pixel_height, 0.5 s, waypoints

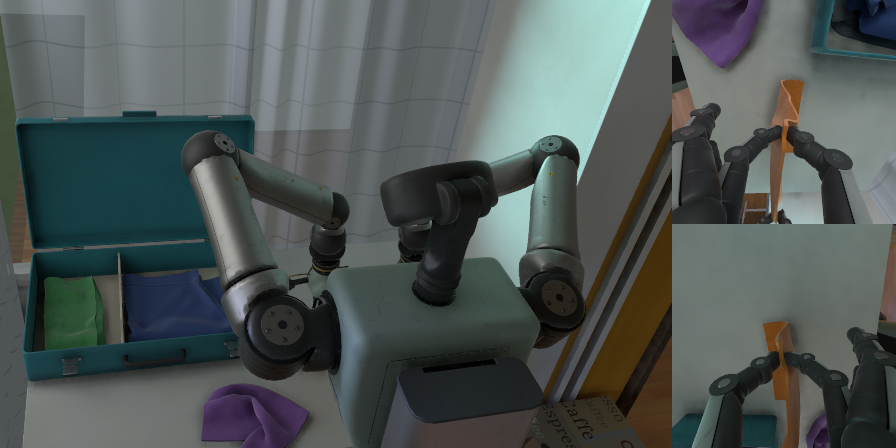R 318 1127 1238, 12 99 10, 27 6 -96, 0, tips 0 -11 143, 23 77 145, 0 5 143, -23 89 140. L 112 1122 1181, 6 99 9, -27 -7 96, 0, tips 0 10 145, 23 -78 145, 0 -7 148, -23 -87 142. Base. Camera 1320, 8 59 80, 99 -13 0

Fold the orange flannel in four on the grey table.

R408322161496500499500t500521488i500501500m500471481r500500500 L322330165496500499500t500470482i500500500m500542469r500497498 B500500500
